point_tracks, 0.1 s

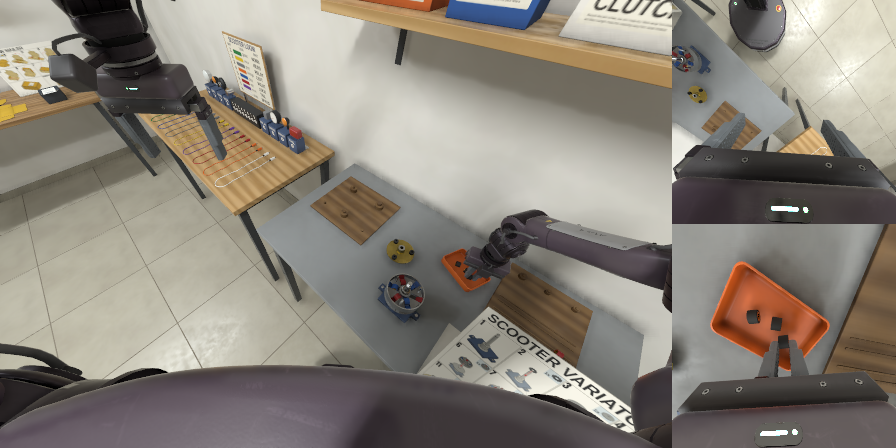R 463 176 765, 0 60 80, 88 38 -29, 14. L -258 -127 384, 0 61 79, -100 -4 3, 110. Base. Camera 758, 0 -61 -80
0: (489.8, 257.6, 0.670)
1: (465.3, 272.3, 0.770)
2: (475.9, 276.8, 0.760)
10: (135.0, 68.1, 0.289)
11: (147.9, 147.9, 0.386)
12: (221.8, 150.3, 0.382)
base: (0.000, 0.000, 0.000)

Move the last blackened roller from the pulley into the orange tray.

0: (488.1, 259.0, 0.676)
1: (462.3, 272.7, 0.779)
2: (476.4, 278.7, 0.765)
10: (134.7, 68.2, 0.289)
11: (147.7, 148.0, 0.386)
12: (221.7, 150.3, 0.382)
